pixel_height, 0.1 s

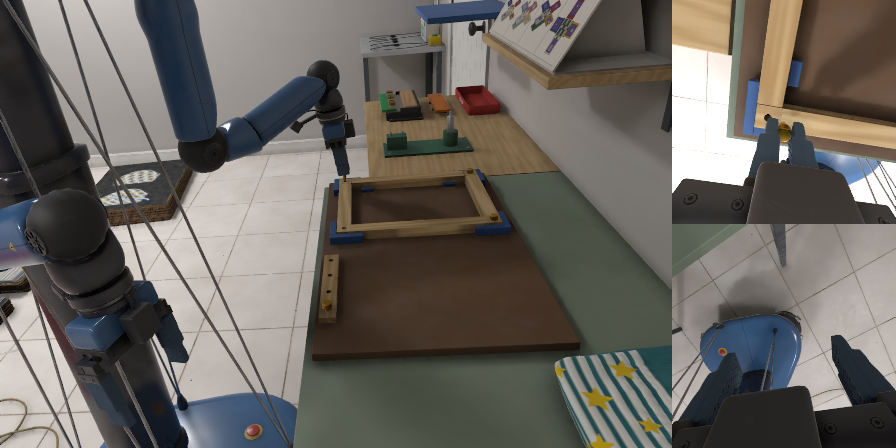R -270 448 445, 14 99 -5, -36 0 -93, 94. L -24 473 1136, 12 99 -1, -3 -1 -100, 14. Base. Camera 555, -4 48 87, 100 9 0

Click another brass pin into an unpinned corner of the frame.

R150382107 L343166080501500500486 B500500500
